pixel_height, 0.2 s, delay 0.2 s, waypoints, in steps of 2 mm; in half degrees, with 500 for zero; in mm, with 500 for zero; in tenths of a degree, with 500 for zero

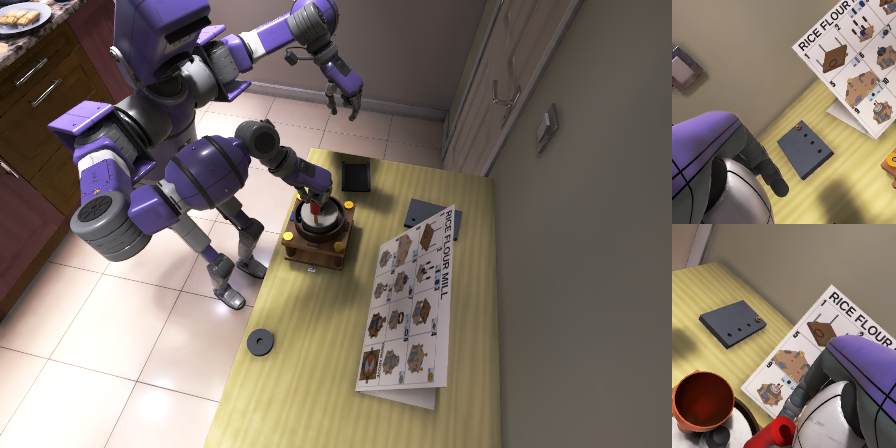R -41 681 520, -1 100 -1, 100 1 -5, 9, tips 16 30 124, 15 63 125, 6 45 63, -10 43 55. L 26 622 756, -1 100 1, -89 -1 46, 21, tips 15 -22 124, 15 -71 125, 6 -44 74, -10 -40 66. Base. Camera 1786, 1 83 55, 100 -1 0

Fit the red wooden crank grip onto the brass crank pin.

R314207535500500500491t502511497i502488496r500500500 L342112582500499500501t500500500i500500501m500500499r500500499 B500500500
